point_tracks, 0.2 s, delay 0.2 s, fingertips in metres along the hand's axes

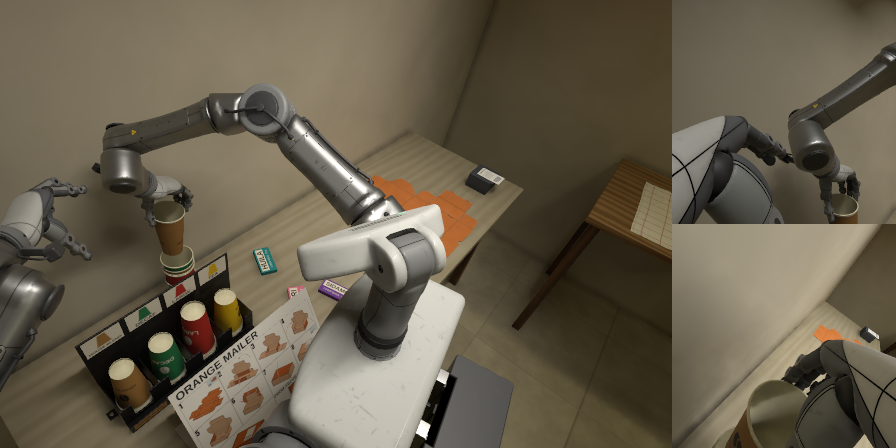R -449 -31 1062, -22 69 69, 50 -52 69, 76, tips 12 8 134, 25 101 136, 7 100 135, -11 97 132. L -456 -5 727, 13 18 97, 33 92 -21, 104, tips 9 10 133, 26 -112 135, 7 -112 136, -11 -44 71. Base. Camera 1164, 12 -72 -69
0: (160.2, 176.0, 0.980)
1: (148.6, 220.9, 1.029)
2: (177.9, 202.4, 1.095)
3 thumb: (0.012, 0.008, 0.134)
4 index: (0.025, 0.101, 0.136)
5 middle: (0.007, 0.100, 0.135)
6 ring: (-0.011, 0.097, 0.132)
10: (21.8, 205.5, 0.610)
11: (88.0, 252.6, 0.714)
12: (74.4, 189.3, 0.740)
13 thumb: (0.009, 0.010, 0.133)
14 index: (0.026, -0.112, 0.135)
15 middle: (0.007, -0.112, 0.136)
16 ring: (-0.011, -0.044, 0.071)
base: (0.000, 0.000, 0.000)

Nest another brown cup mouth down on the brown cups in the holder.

0: (173.7, 164.7, 0.977)
1: (148.3, 209.7, 0.985)
2: (174.0, 205.1, 1.056)
3 thumb: (0.009, 0.014, 0.133)
4 index: (0.025, 0.099, 0.136)
5 middle: (0.007, 0.096, 0.135)
6 ring: (-0.011, 0.096, 0.132)
10: (22.0, 205.7, 0.611)
11: (87.9, 252.7, 0.714)
12: (74.1, 189.8, 0.741)
16 ring: (-0.010, -0.044, 0.071)
